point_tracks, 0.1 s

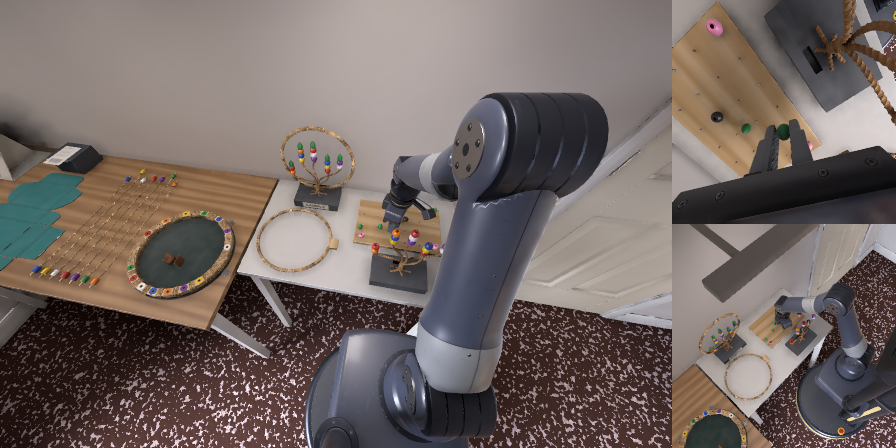R 176 8 746, 0 59 81, -50 70 -52, 16. Base. Camera 714, 0 -59 -81
0: (400.1, 199.6, 0.649)
1: (393.7, 221.4, 0.755)
2: (389.4, 229.6, 0.737)
base: (0.000, 0.000, 0.000)

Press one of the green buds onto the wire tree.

0: (396.0, 191.6, 0.609)
1: (389.4, 216.8, 0.713)
2: (385.8, 223.6, 0.698)
